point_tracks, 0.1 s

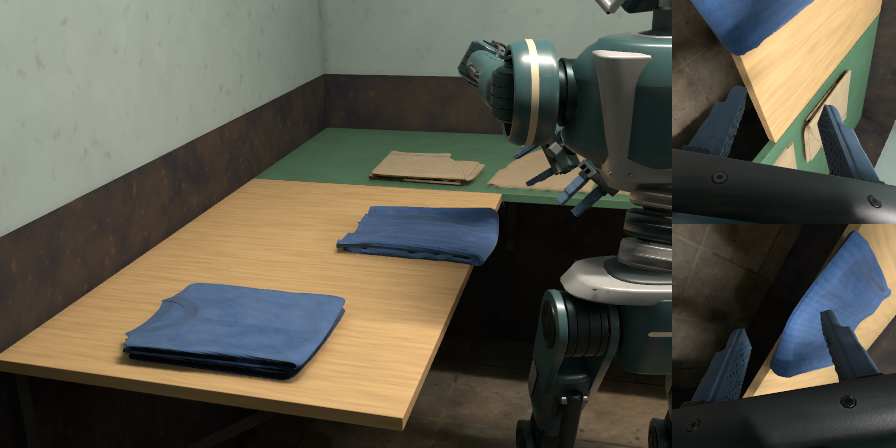R 516 -42 1850, -66 69 30, -67 -35 -66, 59. L 446 -130 1972, -59 42 68, -36 -90 24, 60. Base. Camera 1489, -3 -94 -33
0: (610.5, 165.2, 1.814)
1: (577.9, 210.3, 1.876)
2: (560.5, 197.4, 1.824)
10: (564.9, 142.4, 1.890)
11: (517.8, 152.4, 1.982)
12: (532.1, 182.6, 1.963)
base: (0.000, 0.000, 0.000)

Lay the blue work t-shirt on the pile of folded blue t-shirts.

0: (605.3, 176.8, 1.809)
1: (569.4, 220.4, 1.868)
2: (552.0, 203.9, 1.820)
10: (566.2, 152.3, 1.895)
11: (517.0, 159.8, 1.981)
12: (531.1, 190.5, 1.967)
